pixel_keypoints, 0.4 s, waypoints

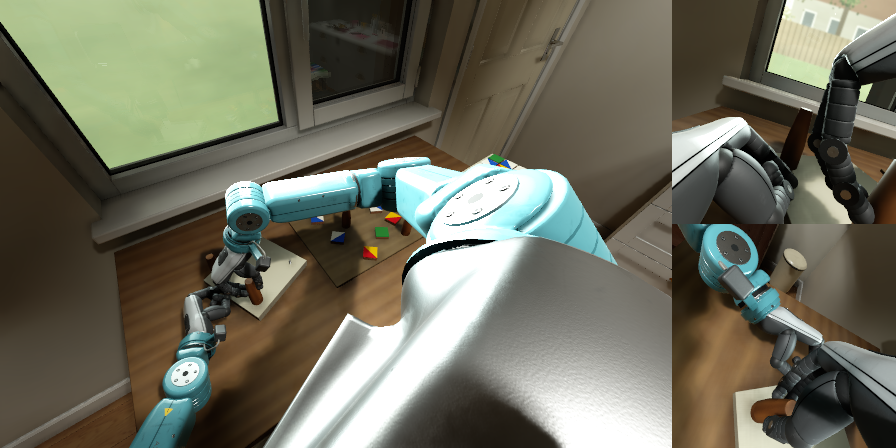R -187 140 583, 29 62 73, -94 34 8, 18, tips 14 30 124, 21 63 125, 4 64 125. L -262 159 638, 37 -27 89, 86 46 -21, 0, tips 21 -44 80, 17 -50 125, 6 -43 74. Base. Head -57 47. Camera 1383, 0 -69 -73

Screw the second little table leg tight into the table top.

R389533544417598493412591514t503517495i499492498m501495498 L348645508394605508388599508t501499500i499505498m500500500 B500500500
